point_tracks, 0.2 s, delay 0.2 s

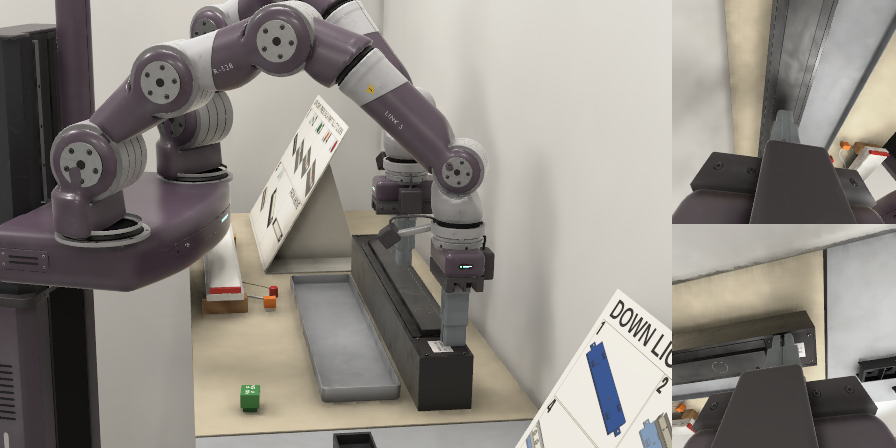R 153 144 1404, -1 97 25, 13 25 -96, 4. L 102 50 1629, -2 97 26, -99 2 -13, 0. Base. Camera 1430, 1 -97 -25
0: (456.2, 245.1, 1.373)
1: (450.1, 330.3, 1.416)
2: (454.4, 336.8, 1.393)
10: (405.2, 178.9, 1.598)
11: (396.1, 256.4, 1.628)
12: (409.1, 256.1, 1.631)
base: (0.000, 0.000, 0.000)

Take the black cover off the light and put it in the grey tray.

0: (456.5, 246.8, 1.374)
1: (449.9, 331.6, 1.417)
2: (454.7, 338.9, 1.391)
10: (405.3, 178.9, 1.598)
11: (379.2, 256.8, 1.625)
12: (426.0, 255.8, 1.634)
